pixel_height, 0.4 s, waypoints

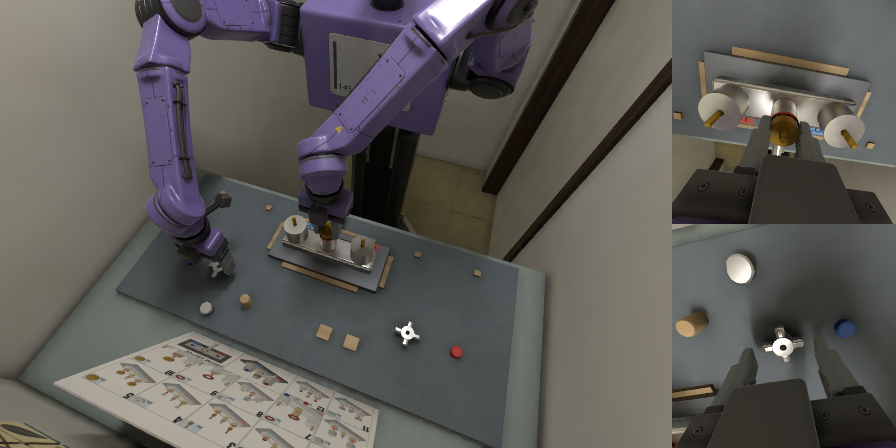R -287 684 354, 0 100 0, -93 0 36, 69. L -29 615 395, 0 100 -1, -93 0 37, 32. Base. Camera 744, -1 83 55, 100 2 0

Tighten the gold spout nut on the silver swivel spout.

R213261060 L327228128501612500492 B500500500
